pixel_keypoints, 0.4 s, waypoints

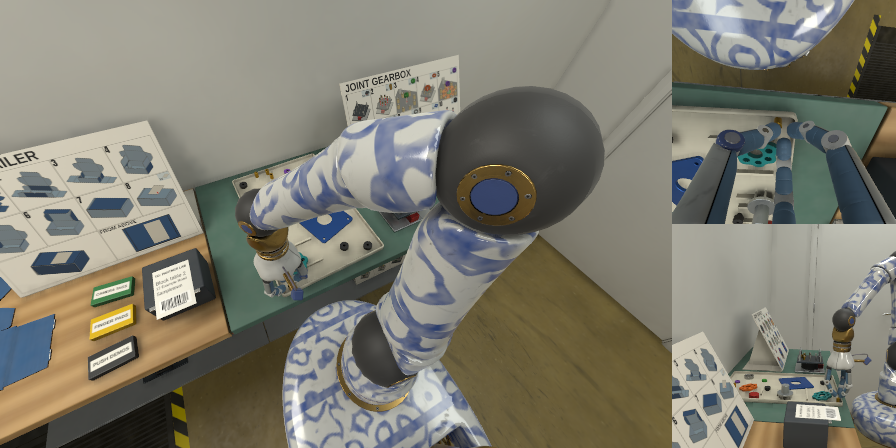R -116 134 611, 0 60 80, -100 3 -2, 9, tips 0 -13 147, 11 6 146, -11 6 147. Base. Camera 613, 0 -60 -80

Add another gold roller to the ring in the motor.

R443548512460585512444588508t500500500i500500501m499500500
